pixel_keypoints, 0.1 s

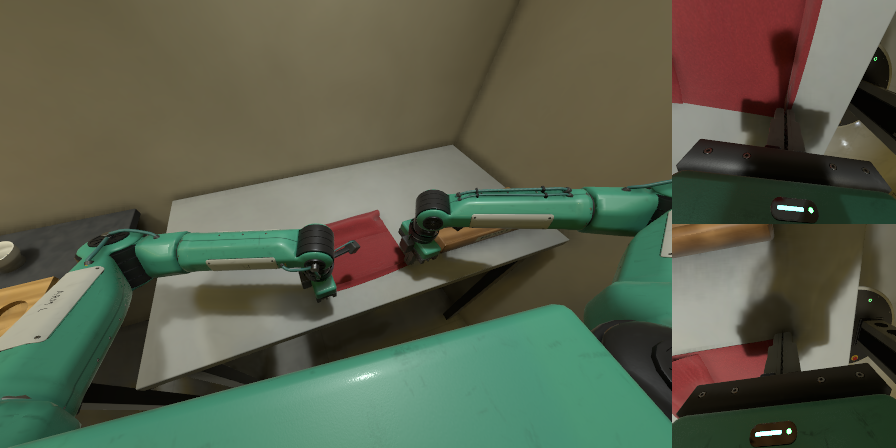R 215 104 658, 0 65 76, 34 71 -61, 1. L -38 178 596, 0 64 77, 34 72 -60, 2. Base. Head -13 50. Camera 585, 0 -64 -77

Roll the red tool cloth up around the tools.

R583514504571549500573554508 L482565503486601507483594498 B500500500
